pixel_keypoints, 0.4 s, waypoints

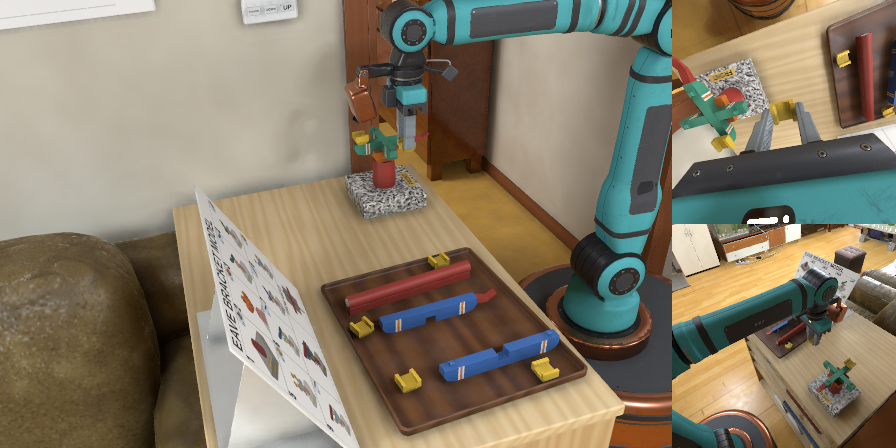R 140 -170 1310, 5 86 51, 22 49 -84, 31. Camera 764, -6 -85 -53

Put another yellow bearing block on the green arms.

R568253578564329571571340579
